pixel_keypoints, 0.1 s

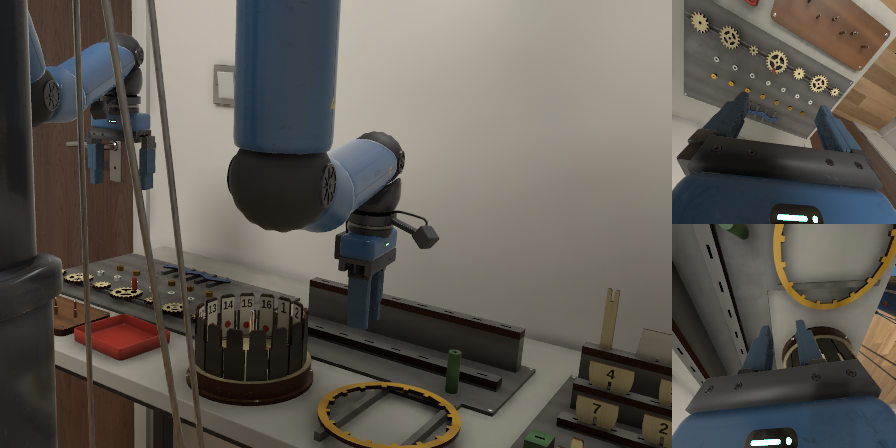R 40 129 1022, -6 97 22, -42 18 -89, 34. L -391 -81 1312, -6 97 22, -95 -12 29, 94. Base. Camera 455, 6 -97 -22

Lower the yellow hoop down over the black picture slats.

R565564482567678482550696483 L286334500 B500500500
